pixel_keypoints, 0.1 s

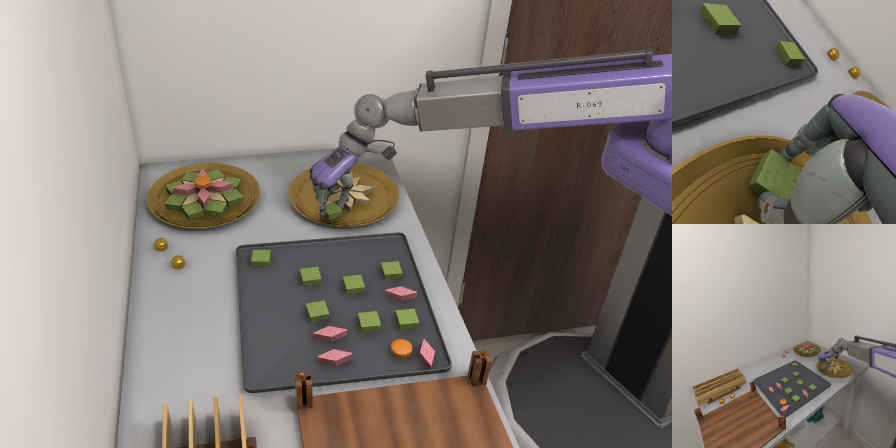R -10 -36 1521, -1 79 61, -84 32 -43, 11, tips 14 25 122, 15 71 123, 7 32 70, -8 29 65, -17 31 57. Camera 1753, 2 -79 -61

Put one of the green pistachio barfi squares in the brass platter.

R495408501499474500491479503t501510498i501490498m500500501r500500499l501500501
